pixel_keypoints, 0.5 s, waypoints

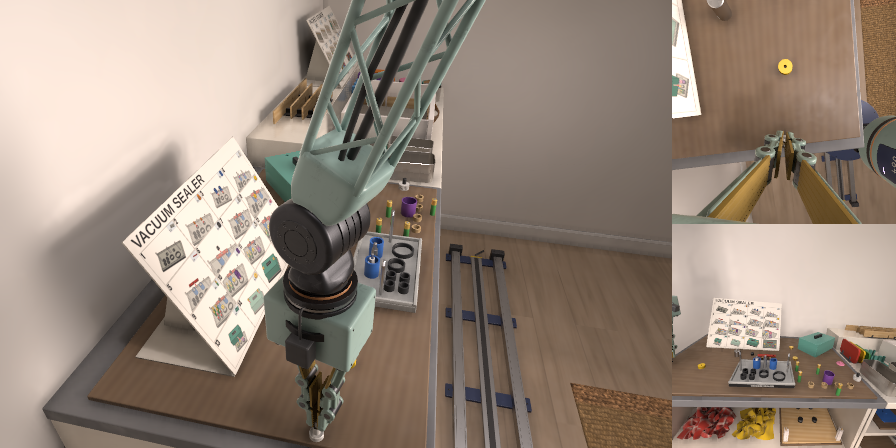R -24 283 684, -2 84 55, 89 26 -36, 5. Base. Camera 674, 2 -84 -55

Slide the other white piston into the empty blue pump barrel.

R483686486477763486489771488 B500500500
